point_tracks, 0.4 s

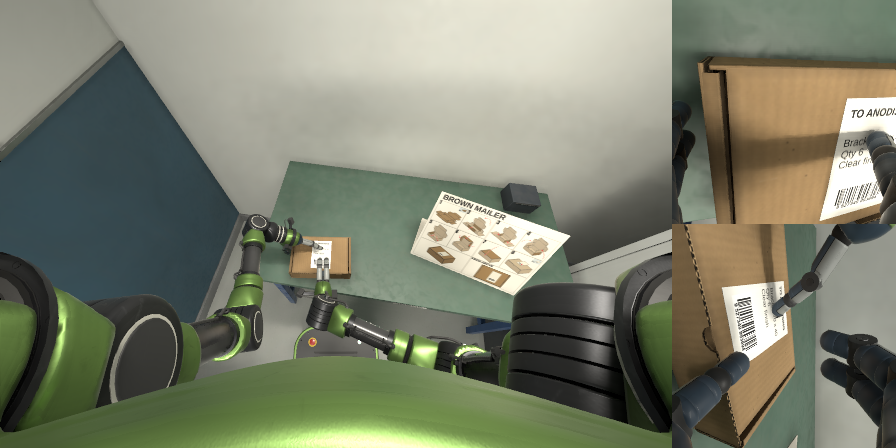R -45 159 883, -3 -62 79, 1 -79 -62, 51, tips 0 -34 145, 12 34 146, -12 34 146. L -132 100 988, 32 41 85, 95 -10 -31, 126, tips 0 72 147, 12 -74 147, -12 -74 147. Base. Head 0 62. Camera 981, 0 -47 -88
0: (322.2, 294.9, 0.788)
1: (322.7, 273.3, 0.905)
2: (322.2, 260.0, 0.861)
3: (0.000, -0.034, 0.145)
4: (0.012, 0.034, 0.146)
5: (-0.012, 0.034, 0.146)
10: (288.1, 236.9, 0.885)
11: (319.1, 246.5, 0.965)
12: (286.5, 248.8, 1.010)
13: (0.000, 0.072, 0.147)
14: (0.012, -0.074, 0.147)
15: (-0.012, -0.074, 0.147)
base: (0.000, 0.000, 0.000)
head: (0.001, 1.082)

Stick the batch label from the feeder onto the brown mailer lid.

0: (342.6, 280.3, 0.786)
1: (336.9, 267.2, 0.907)
2: (334.4, 253.9, 0.882)
3: (0.000, -0.028, 0.145)
4: (0.012, 0.027, 0.146)
5: (-0.012, 0.027, 0.146)
10: (293.8, 236.4, 0.849)
11: (318.1, 247.0, 0.952)
12: (284.9, 246.6, 0.966)
13: (0.000, 0.058, 0.151)
14: (0.012, -0.073, 0.147)
base: (0.000, 0.000, 0.001)
